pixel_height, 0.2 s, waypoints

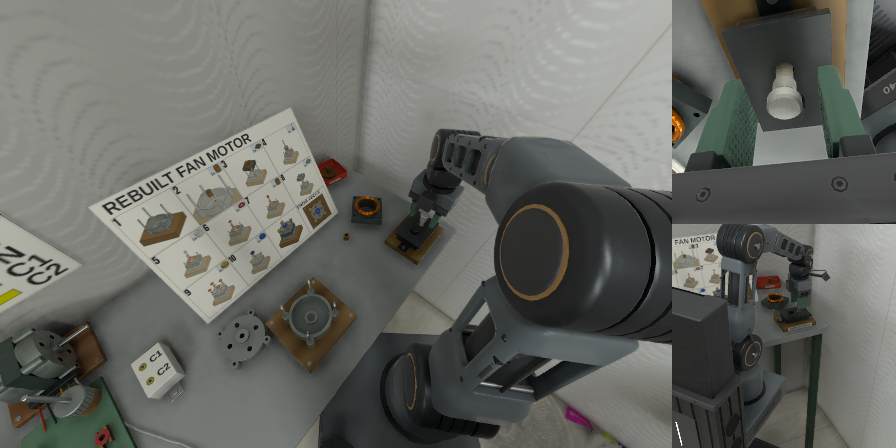R 220 464 394, 0 100 1, 74 1 -67, 44. Base. Camera 551, 0 79 62, 100 0 0

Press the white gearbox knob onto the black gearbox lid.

R426208115500500500526 B500500500
